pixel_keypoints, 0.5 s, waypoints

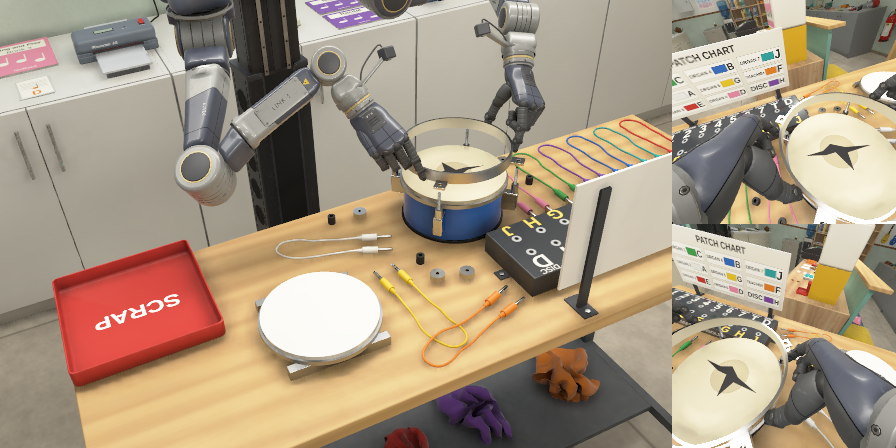R 139 -118 1323, 46 59 66, 41 53 -75, 56, tips 13 -2 124, 14 96 125, 6 44 74, -10 40 66, -21 39 59. L 328 -179 1384, -36 84 41, -41 -53 74, 56, tips 11 1 124, 13 -97 125, 6 -43 73, -10 -40 64, -21 -39 59. Base. Camera 866, -6 -80 -60

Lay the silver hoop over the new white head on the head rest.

R535337476554390476571416479t503503501i501498501m500500499r500500499l501500499 L682276477644349476664373478t504498501i502503501m500500501r500500500l500500499 B500500500
